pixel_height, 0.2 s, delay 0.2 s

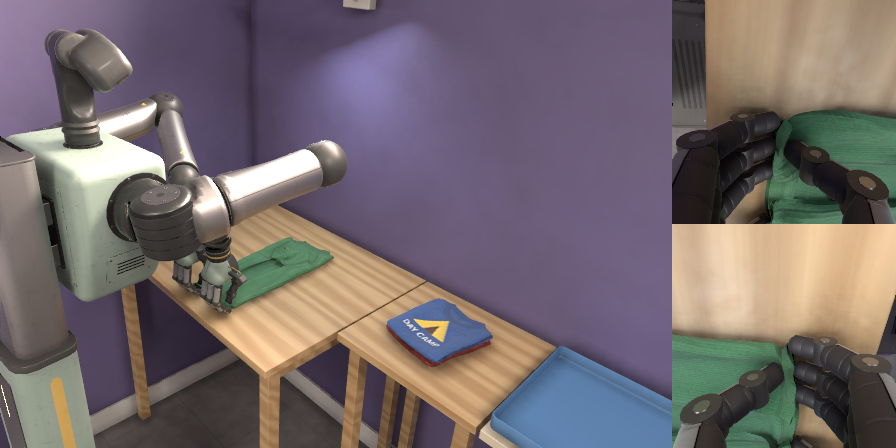R -238 770 1114, 7 99 12, -61 14 -78, 6, tips 0 -9 141, 23 13 144, 0 15 145, -23 13 144. L -329 771 1192, 11 99 9, 64 -14 76, 5, tips 0 9 141, 23 -13 144, 0 -14 145, -23 -12 145. Base. Camera 788, 3 43 90, 100 -6 0

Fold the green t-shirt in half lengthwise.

R227301015500500500494t500504499i500498500m500494500r500497500 L199283014500500500495t500496500i500503500m500504500r500503500 B500500500
